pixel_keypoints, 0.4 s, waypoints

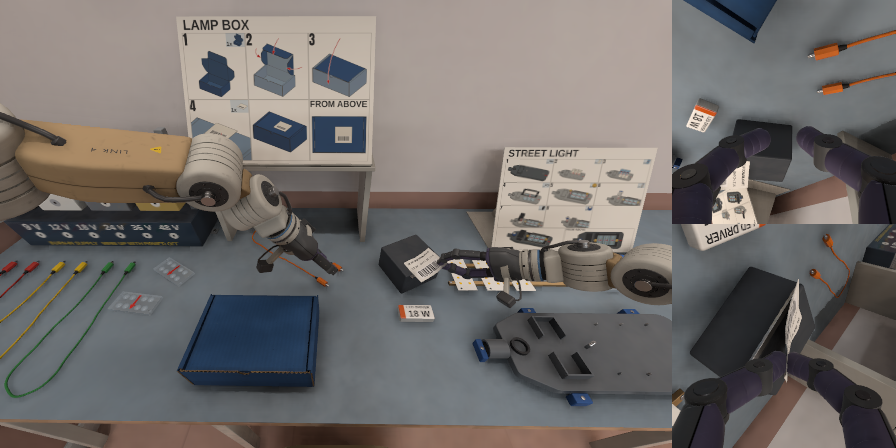R 253 94 585, -72 10 68, -56 -66 -50, 0, tips 0 -4 145, 0 7 146. L -21 83 547, 44 49 76, -58 -49 65, 18, tips 0 17 146, 0 -18 147. Base. Head 0 41. Camera 1367, 0 -75 -66

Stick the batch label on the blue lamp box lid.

R671552499607558468606543466t500516492i500477487 L459519500486549496493562504i500500500 B500500500
